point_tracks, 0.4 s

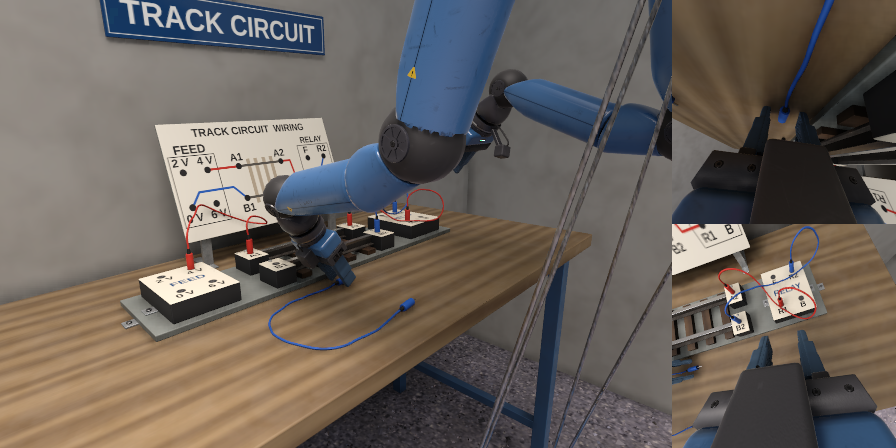R 275 -137 998, -34 62 71, 82 -17 54, 38. L 9 106 855, 45 69 57, -67 -16 72, 38. Base. Camera 342, -4 -97 -26
0: (477.9, 127.4, 0.913)
1: (440.5, 167.4, 0.982)
2: (456.7, 165.0, 1.014)
10: (311.6, 235.0, 0.786)
11: (330.1, 270.6, 0.876)
12: (349.1, 277.7, 0.834)
base: (0.000, 0.000, 0.000)

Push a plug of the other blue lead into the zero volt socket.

10: (311.9, 235.8, 0.787)
11: (336.3, 273.6, 0.863)
12: (342.8, 276.1, 0.848)
